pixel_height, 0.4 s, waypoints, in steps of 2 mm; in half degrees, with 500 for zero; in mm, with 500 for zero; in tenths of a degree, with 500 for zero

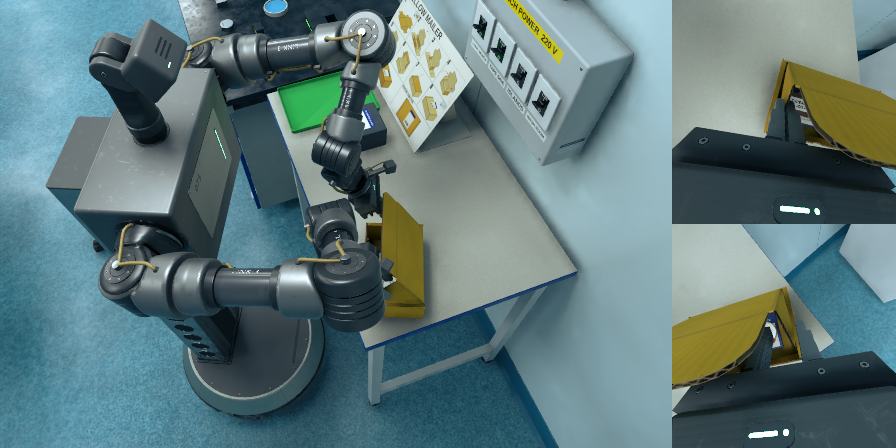R 57 1082 479, 54 84 -4, -12 3 -99, 33. L 69 1084 682, 51 86 -3, -1 -3 -100, 2. Base. Camera 2121, -5 86 51, 100 5 0

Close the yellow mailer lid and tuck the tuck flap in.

R378282533507502506500 L386211519500500499498
